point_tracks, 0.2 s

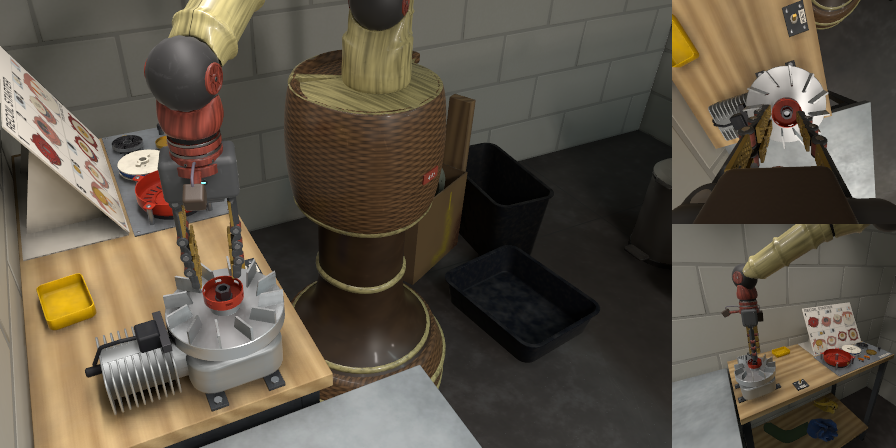R -166 57 853, 1 81 59, 98 -11 13, 41. Base. Camera 718, 0 -81 -58
0: (202.2, 191.2, 0.782)
1: (191.8, 266.8, 0.849)
2: (236.4, 261.5, 0.857)
base: (0.000, 0.000, 0.000)

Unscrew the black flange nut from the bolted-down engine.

0: (201.7, 196.7, 0.785)
1: (191.3, 268.5, 0.857)
2: (235.0, 269.4, 0.855)
